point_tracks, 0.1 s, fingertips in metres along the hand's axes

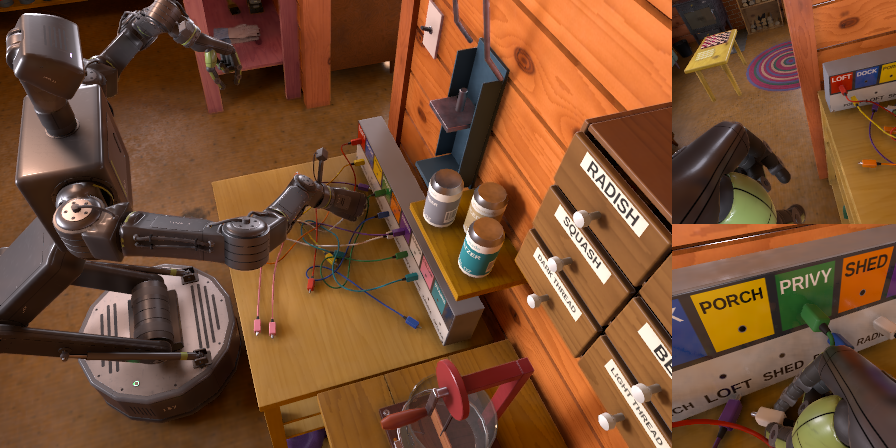R 62 -67 1468, 25 -2 97, 93 30 -23, 3, tips 15 33 125, 16 58 126, 7 44 71, -10 40 64, -21 39 57. L -282 -373 1408, 18 83 52, -86 39 -33, 12, tips 15 -27 124, 15 -66 125, 6 -43 74, -10 -40 66, -21 -40 59. Base. Camera 1125, 1 -62 -78
0: (347.9, 197.4, 1.352)
1: (353.9, 197.4, 1.470)
2: (361.6, 199.8, 1.465)
3 thumb: (0.015, 0.033, 0.125)
4 index: (0.016, 0.058, 0.126)
5 middle: (0.007, 0.044, 0.071)
6 ring: (-0.010, 0.040, 0.064)
7 little: (-0.021, 0.039, 0.057)
10: (214.6, 34.9, 1.346)
11: (222.3, 83.1, 1.403)
12: (233.6, 79.4, 1.414)
13 thumb: (0.015, -0.027, 0.124)
14 index: (0.015, -0.066, 0.125)
15 middle: (0.006, -0.043, 0.074)
16 ring: (-0.010, -0.040, 0.066)
17 little: (-0.021, -0.040, 0.059)
base: (0.000, 0.000, 0.000)

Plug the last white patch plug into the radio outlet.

0: (348.1, 197.4, 1.352)
1: (354.3, 197.5, 1.471)
2: (361.1, 199.6, 1.466)
3 thumb: (0.016, 0.049, 0.119)
4 index: (0.019, 0.042, 0.120)
5 middle: (0.007, 0.044, 0.068)
6 ring: (-0.010, 0.040, 0.061)
7 little: (-0.020, 0.040, 0.055)
10: (214.7, 34.9, 1.346)
11: (222.5, 83.1, 1.403)
12: (233.7, 79.5, 1.414)
14 index: (0.014, -0.066, 0.125)
17 little: (-0.022, -0.040, 0.059)
